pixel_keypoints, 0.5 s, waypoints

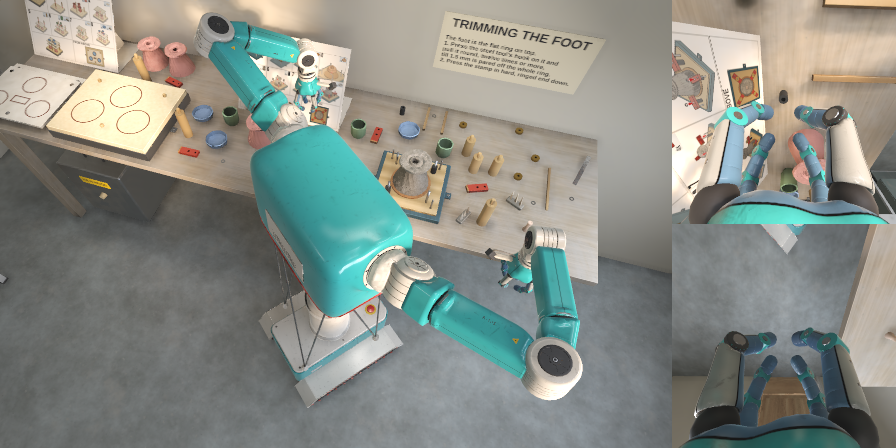R 467 150 1155, 0 52 86, 88 -41 24, 27, tips 0 -20 123, 21 0 123, 0 20 123, -20 0 123. L -95 -421 1540, 0 52 86, 49 75 -45, 35, tips 0 24 123, 24 0 123, 0 -24 123, -24 0 123. Base. Camera 1256, 0 -52 -86

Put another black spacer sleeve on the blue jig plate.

R690553500666589499681576501t500500500i499500500m500500500r500500500 L467311557473357552466339555t500500500i500500500m500500500r500500500 B500500500
